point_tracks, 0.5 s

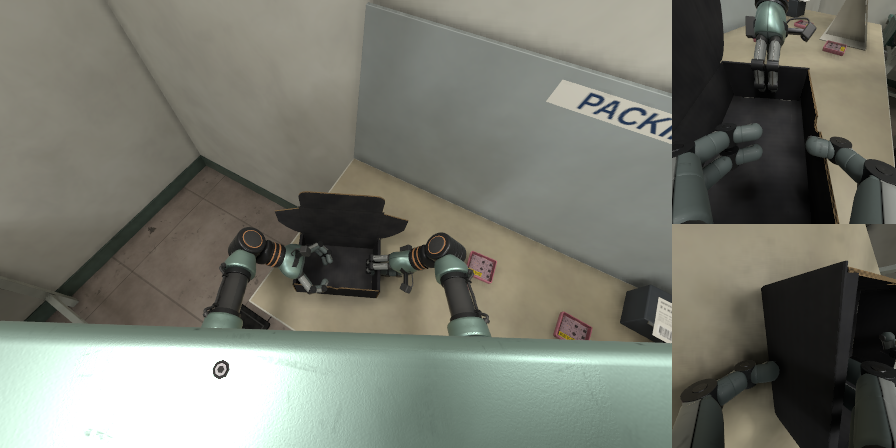R 115 140 842, -61 32 72, -79 -35 -51, 15, tips 0 -13 126, 12 19 130, -12 19 130. L -18 132 781, 82 34 47, -8 87 -49, 42, tips 0 30 129, 12 -29 130, -12 -29 131. Base. Head 2 62. Camera 1629, 0 -47 -88
0: (406.2, 261.1, 0.755)
1: (378.3, 272.0, 0.851)
2: (369.6, 268.8, 0.833)
3: (0.000, -0.013, 0.126)
4: (0.012, 0.019, 0.130)
5: (-0.012, 0.019, 0.130)
10: (289.2, 258.9, 0.725)
11: (327.2, 282.2, 0.766)
12: (329.3, 260.8, 0.796)
13: (0.000, 0.030, 0.129)
14: (0.012, -0.029, 0.130)
15: (-0.012, -0.029, 0.131)
base: (0.000, 0.000, 0.000)
head: (0.032, 1.084)

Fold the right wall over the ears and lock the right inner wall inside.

0: (404.1, 260.4, 0.753)
1: (375.9, 271.0, 0.847)
2: (370.8, 269.3, 0.838)
3: (0.000, -0.005, 0.123)
4: (0.012, 0.010, 0.125)
5: (-0.012, 0.010, 0.125)
10: (289.3, 260.9, 0.730)
11: (327.0, 283.4, 0.773)
12: (329.2, 262.1, 0.801)
13: (0.000, 0.029, 0.131)
15: (-0.012, -0.030, 0.130)
